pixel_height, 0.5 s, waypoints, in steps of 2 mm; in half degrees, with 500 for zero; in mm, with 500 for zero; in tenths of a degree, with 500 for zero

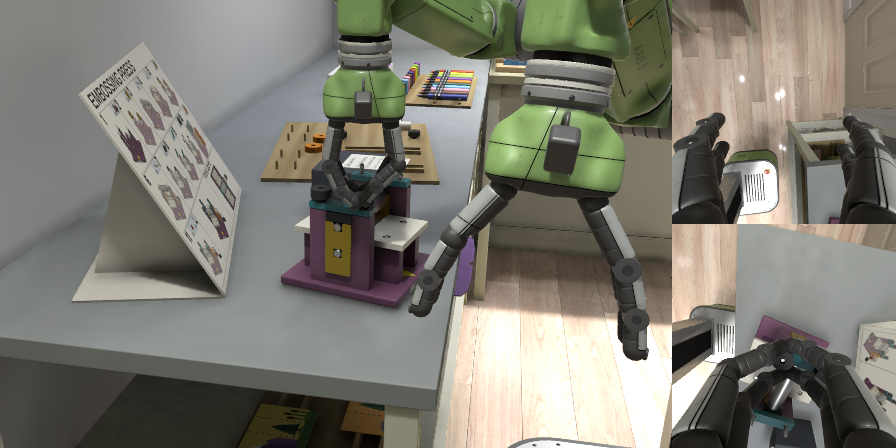R 32 291 845, 0 100 0, -100 0 2, 0, tips 19 -2 143, 18 9 147, -18 8 146, -18 -3 145. L 138 260 487, -13 97 -21, -96 -7 28, 126, tips 18 74 147, 18 -74 147, -18 -74 147, -18 74 147. Base. Camera 1229, 0 36 93, 100 0 0

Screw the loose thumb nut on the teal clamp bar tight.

R363193468500493500509t500490504i500503500m500504500r500489502 L526312485500500500500 B499501500
